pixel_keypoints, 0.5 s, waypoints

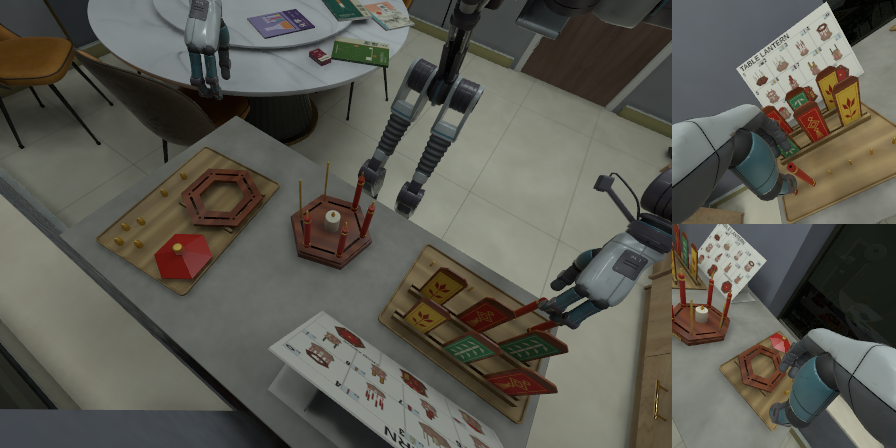R -278 -339 715, -9 52 85, -18 83 -53, 56, tips 21 20 153, 33 96 154, 9 96 154. L 436 143 597, -10 52 85, 57 -67 48, 40, tips 21 -27 153, 34 -88 154, 9 -88 154. Base. Camera 704, 9 -53 -85

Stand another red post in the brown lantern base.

R369205499388274497377298503t500500500m500500500 L750584566706603549701628562t501491500i500506500m500508500 B501500500
